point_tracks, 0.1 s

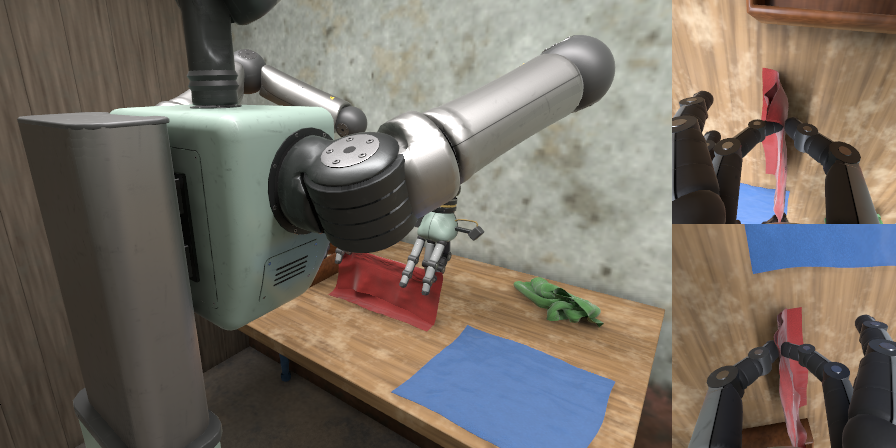R 215 114 920, -5 97 24, -65 15 -74, 0, tips 0 -12 145, 23 78 145, 0 3 143, -23 90 140. L 39 61 1057, -4 96 26, 65 -17 74, 0, tips 0 9 143, 23 -78 145, 0 -8 145, -23 -78 145. Base. Camera 520, -2 -95 -32
0: (439.1, 221.6, 0.892)
1: (435.4, 273.9, 0.928)
2: (431.0, 276.1, 0.913)
3: (0.000, -0.012, 0.145)
4: (0.023, 0.078, 0.145)
5: (0.000, 0.003, 0.143)
6: (-0.023, 0.090, 0.140)
10: (352.9, 200.6, 1.026)
11: (352.9, 246.5, 1.065)
12: (348.0, 248.2, 1.050)
13: (0.000, 0.009, 0.143)
14: (0.023, -0.078, 0.145)
15: (0.000, -0.008, 0.145)
16: (-0.023, -0.078, 0.145)
base: (0.000, 0.000, 0.000)

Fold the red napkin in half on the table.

0: (442.1, 225.4, 0.905)
1: (437.7, 277.3, 0.938)
2: (433.4, 279.3, 0.923)
3: (0.000, 0.009, 0.134)
4: (0.023, 0.079, 0.145)
5: (0.000, -0.019, 0.129)
6: (-0.023, 0.089, 0.140)
10: (356.8, 204.3, 1.041)
11: (355.8, 249.8, 1.077)
12: (351.0, 251.3, 1.062)
13: (0.000, -0.005, 0.135)
15: (0.000, 0.018, 0.130)
16: (-0.023, -0.077, 0.145)
